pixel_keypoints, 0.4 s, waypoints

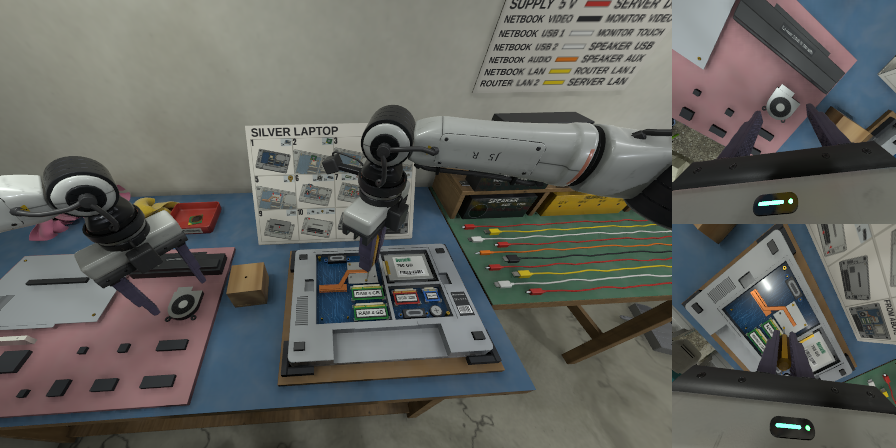R 67 72 493, 0 71 70, 61 -55 56, 17. L -319 135 491, 0 70 71, 66 -53 53, 82. Base. Head 0 45. Camera 1332, 0 -71 -71

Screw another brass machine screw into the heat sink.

R538493515528559527535552500 L308544500 B500500500
